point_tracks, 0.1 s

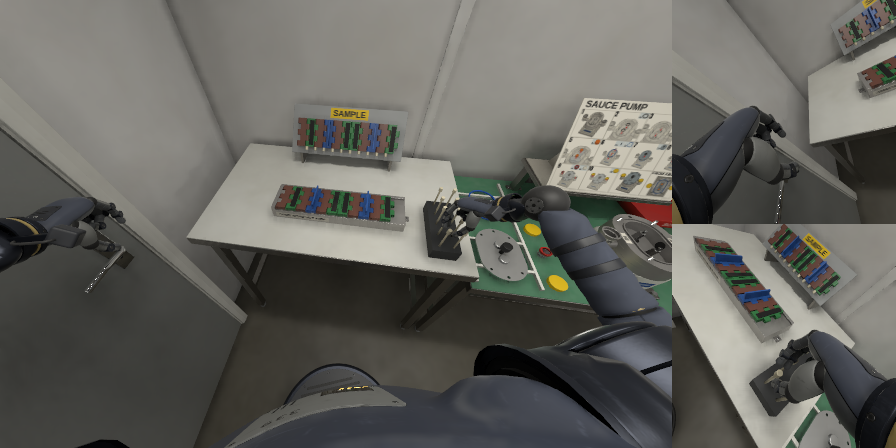R 335 13 653, -16 66 74, -36 -74 57, 22, tips 15 28 124, 24 65 126, 6 65 125, -10 40 66, -22 39 60. L -451 17 465, -5 39 92, 19 91 -38, 29, tips 15 -17 125, 15 -77 125, 6 -44 74, -10 -40 66, -22 -39 60. Base. Head -11 52. Camera 664, 0 -62 -79
0: (477.2, 196.5, 0.564)
1: (455.9, 232.9, 0.641)
2: (446.5, 222.1, 0.665)
3: (0.015, 0.028, 0.124)
4: (0.024, 0.065, 0.126)
5: (0.006, 0.065, 0.125)
6: (-0.010, 0.040, 0.066)
7: (-0.022, 0.039, 0.060)
10: (51.4, 203.8, 0.355)
11: (113.5, 242.4, 0.456)
12: (117.8, 220.7, 0.474)
13: (0.015, -0.017, 0.125)
14: (0.015, -0.077, 0.125)
15: (0.006, -0.044, 0.074)
16: (-0.010, -0.040, 0.066)
17: (-0.022, -0.039, 0.060)
base: (0.000, 0.000, 0.000)
head: (-0.196, 0.908)

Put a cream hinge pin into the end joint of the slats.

0: (475.9, 198.5, 0.570)
1: (454.8, 234.1, 0.647)
2: (445.8, 223.8, 0.670)
3: (0.015, 0.031, 0.124)
4: (0.024, 0.062, 0.126)
5: (0.006, 0.063, 0.126)
6: (-0.010, 0.040, 0.067)
7: (-0.021, 0.039, 0.060)
10: (51.4, 203.9, 0.355)
11: (113.5, 242.4, 0.456)
12: (117.7, 220.7, 0.474)
13: (0.015, -0.017, 0.124)
17: (-0.021, -0.040, 0.059)
